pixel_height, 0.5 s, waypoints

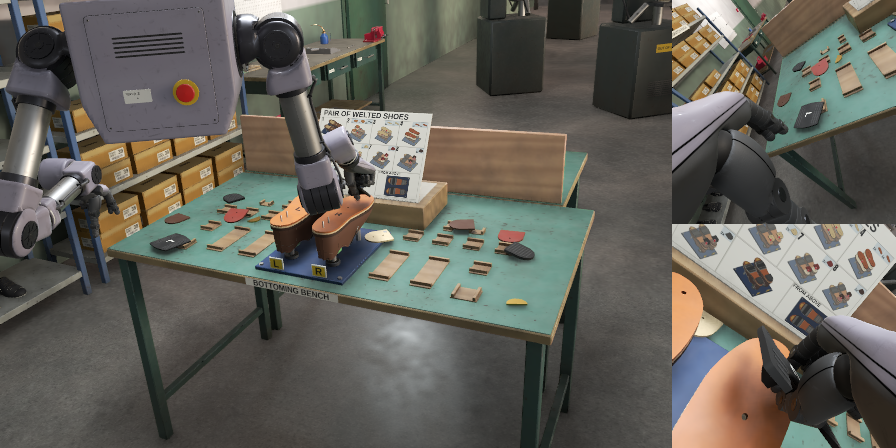R 14 678 1753, 1 100 1, 50 -1 87, 0, tips 10 43 122, 21 51 123, 5 46 63, -12 43 56, -28 40 51. L -652 617 1535, -1 99 16, -13 16 -98, 96, tips 15 10 124, 25 -100 126, 5 -104 126, -11 -40 66, -27 -37 59. Base. Camera 837, -3 40 92, 100 7 0

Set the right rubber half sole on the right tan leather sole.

R356199146501500500500t500499500i500501500m500500501r500500500l500499500 L104220220t500500500i500497499m500500500r500500500l500500500
